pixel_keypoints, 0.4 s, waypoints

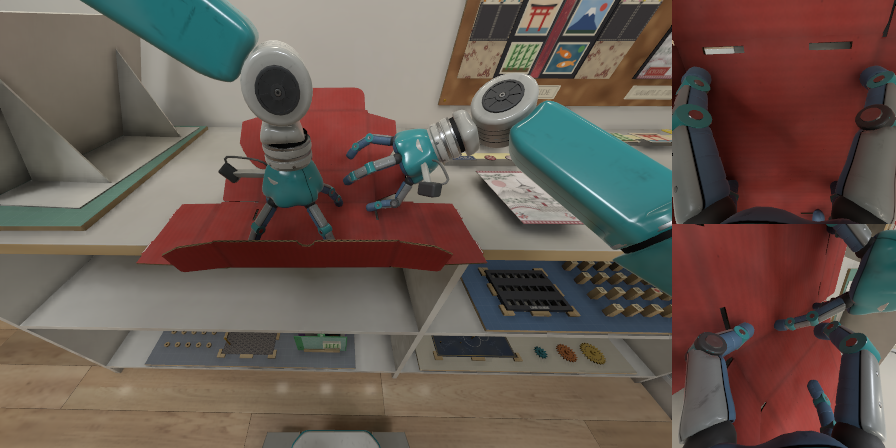R 48 -79 404, -80 31 51, -34 -94 3, 86, tips 0 -50 123, 50 0 123, 0 50 123, -50 0 123. L -61 9 380, 0 73 68, -68 -50 53, 126, tips 0 91 110, 90 0 113, 0 -89 112, -90 0 111. Base. Head 0 42. Camera 1064, 0 -74 -67

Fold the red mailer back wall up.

R594383480539476499512391456t500500500i500500500m500500500r512500500 L456417517441481509491549507t500497503i500500499m500502502r502500501 B500500500
